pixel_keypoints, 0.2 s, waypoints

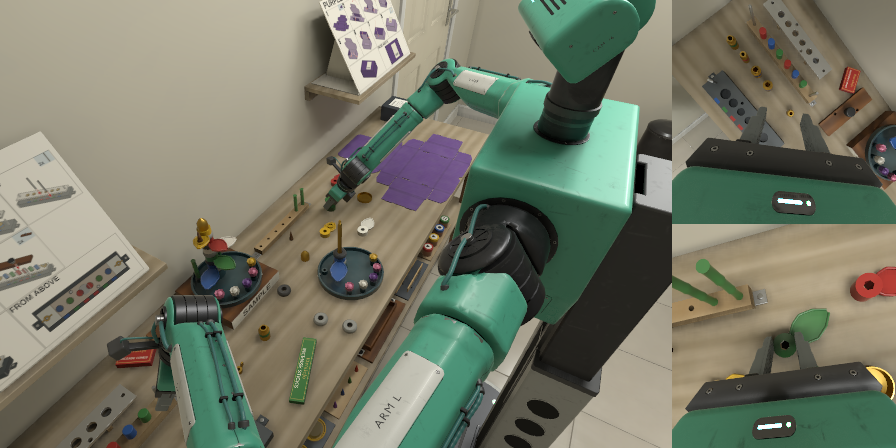R -20 -75 1488, -42 45 79, 54 -57 62, 32. L -305 293 748, -42 72 55, -19 -67 72, 51. Base. Camera 975, 0 -74 -67

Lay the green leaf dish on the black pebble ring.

R508441500490472502496462498 L343688500 B500500500
